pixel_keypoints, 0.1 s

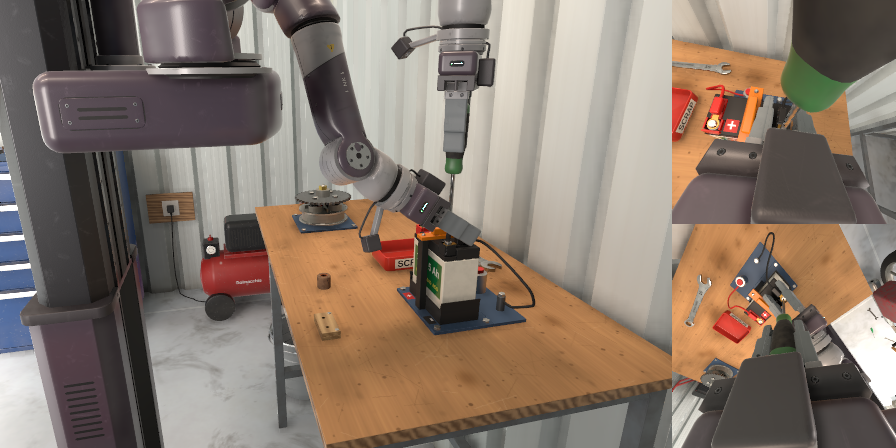R 175 -120 687, 1 95 31, -34 29 -89, 30. L 199 10 737, 82 44 36, 24 30 -92, 30. Base. Camera 395, -1 -95 -31

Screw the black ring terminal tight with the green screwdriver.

R624240499619369479619372517 L567456500633517500618502500 B500500500
